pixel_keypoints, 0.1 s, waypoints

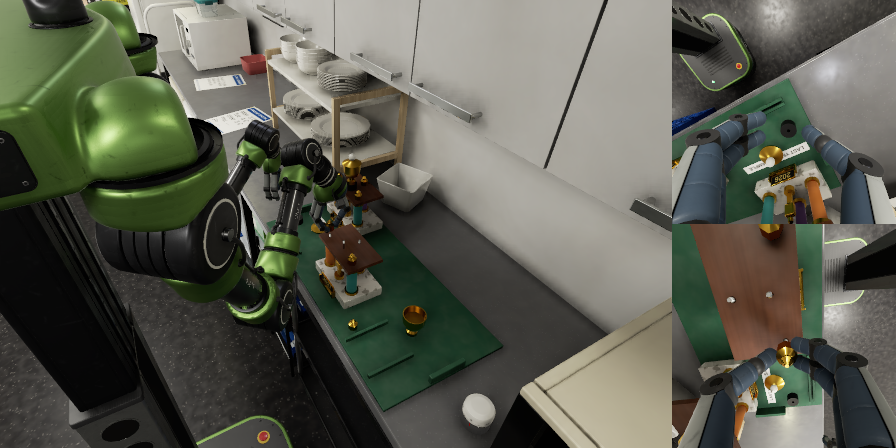R -14 0 1087, 0 79 62, -90 27 -34, 15, tips 0 -16 145, 12 16 146, -12 17 147. L -193 -105 1286, 0 79 62, 10 -61 78, 39, tips 0 28 145, 12 -28 147, -12 -28 146. Base. Camera 1856, -1 -78 -62

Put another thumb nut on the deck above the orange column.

R493450509497503506490506510t500511496i500492497m500490496 L435400500441443497437456503t500500500i500500500m500500500 B500500500
